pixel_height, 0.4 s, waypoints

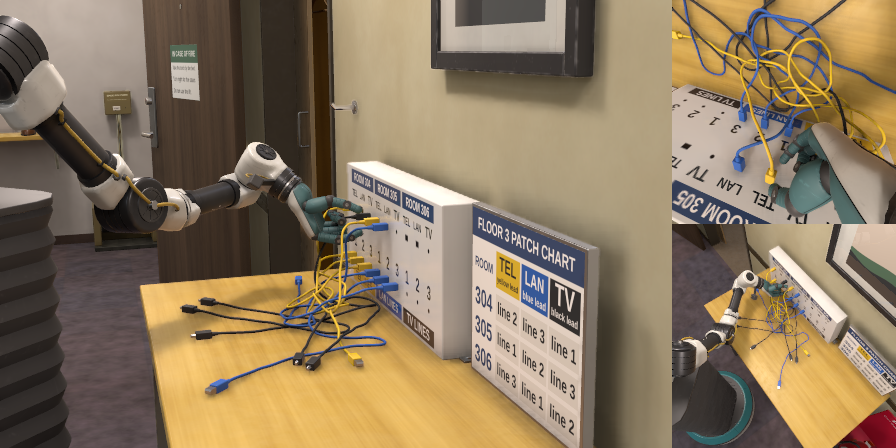R 30 332 1722, 97 0 -24, 0 100 -1, 17, tips 15 25 124, 16 69 125, 6 43 74, -10 40 66, -21 39 60. Base. Camera 496, 0 19 98, 100 2 0

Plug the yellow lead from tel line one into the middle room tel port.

R339221165500499500499t500500500i500500500m500500500r500500499l500499501 B500501500
